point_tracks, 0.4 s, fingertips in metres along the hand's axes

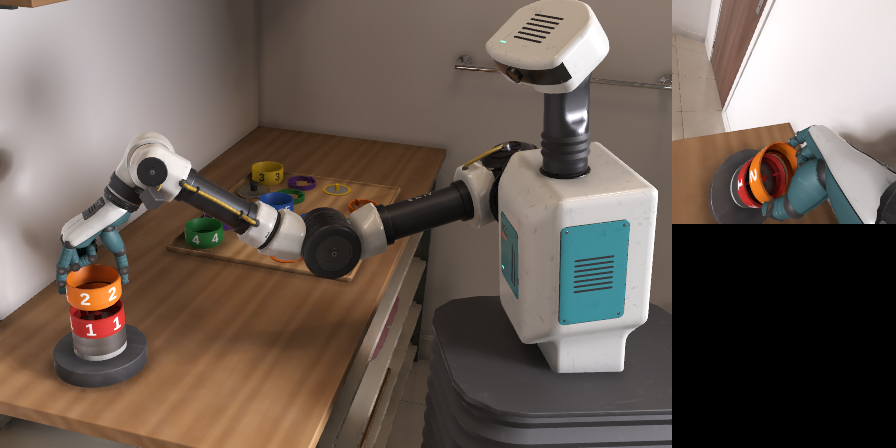R -388 92 1174, -5 90 42, -91 13 -39, 53, tips 15 1 125, 15 93 126, 6 45 62, -10 43 56, -22 42 51. Base. Camera 1543, 4 -91 -42
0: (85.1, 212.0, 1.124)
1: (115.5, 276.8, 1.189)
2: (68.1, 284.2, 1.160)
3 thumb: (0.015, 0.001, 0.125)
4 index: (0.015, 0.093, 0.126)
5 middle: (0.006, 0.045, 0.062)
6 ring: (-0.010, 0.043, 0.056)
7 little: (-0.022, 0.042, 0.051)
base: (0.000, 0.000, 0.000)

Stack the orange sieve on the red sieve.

0: (86.6, 218.8, 1.130)
1: (111.9, 283.7, 1.192)
2: (74.5, 289.6, 1.169)
3 thumb: (0.016, 0.025, 0.124)
4 index: (0.016, 0.069, 0.125)
5 middle: (0.006, 0.044, 0.063)
7 little: (-0.021, 0.042, 0.051)
